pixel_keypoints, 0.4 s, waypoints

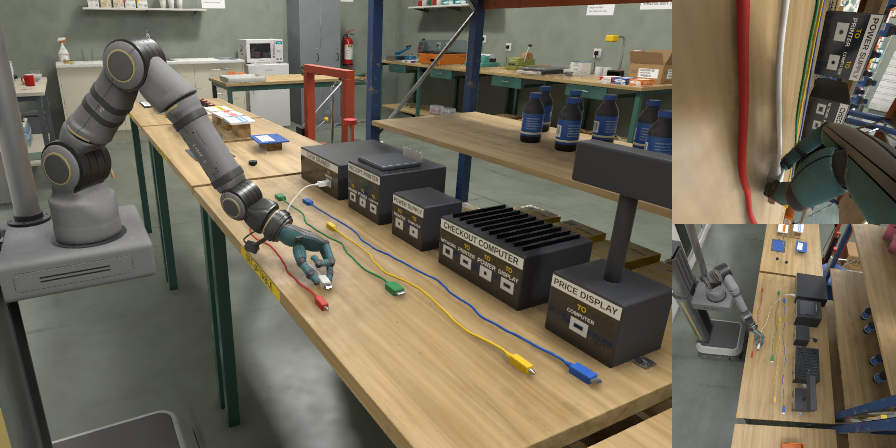R -26 100 972, 31 83 -46, 93 -16 34, 2, tips 12 29 104, 13 52 105, 6 37 59. Base. Camera 444, 0 -94 -35

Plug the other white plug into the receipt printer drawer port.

R466498499480580500489577498t503521492i503478491m500500496
